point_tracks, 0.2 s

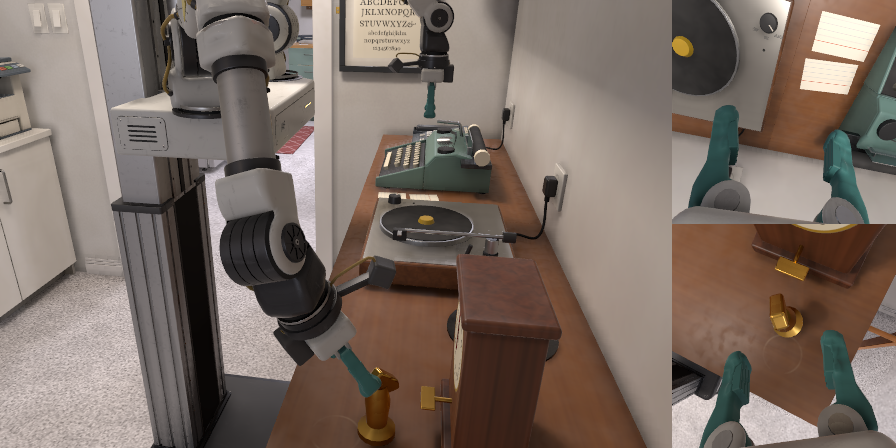R 17 159 594, 44 70 56, 47 35 -81, 60. L 213 -261 1185, 0 92 40, 17 -39 90, 72. Camera 502, 0 -92 -40
0: (299.8, 296.5, 0.527)
1: (333.4, 343.6, 0.626)
2: (368.2, 383.6, 0.562)
10: (433.0, 52.6, 1.138)
11: (429.2, 104.3, 1.227)
12: (428.8, 112.1, 1.144)

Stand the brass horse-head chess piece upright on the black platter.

0: (299.6, 296.1, 0.528)
1: (333.1, 343.2, 0.627)
2: (367.8, 383.2, 0.563)
10: (433.2, 52.6, 1.138)
11: (429.2, 104.2, 1.227)
12: (428.9, 112.0, 1.144)
